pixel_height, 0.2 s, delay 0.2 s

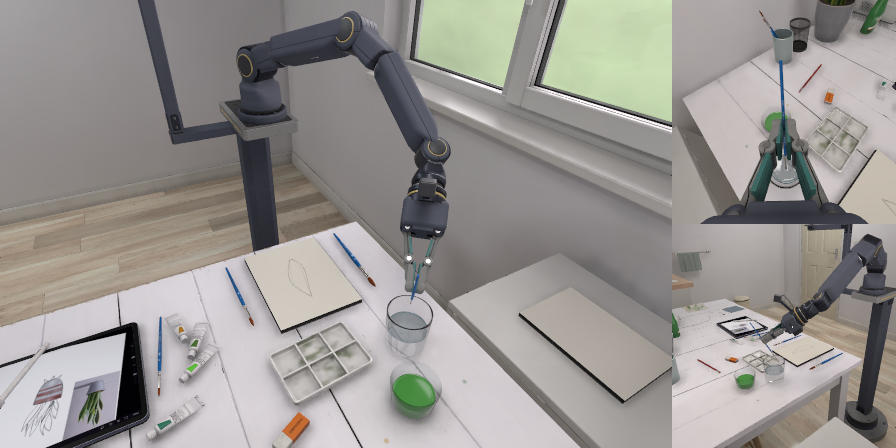R 126 417 440, -19 57 -80, -97 0 23, 3. Camera 600, 0 57 82, 100 -1 0

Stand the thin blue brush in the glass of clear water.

R411301130500500500497
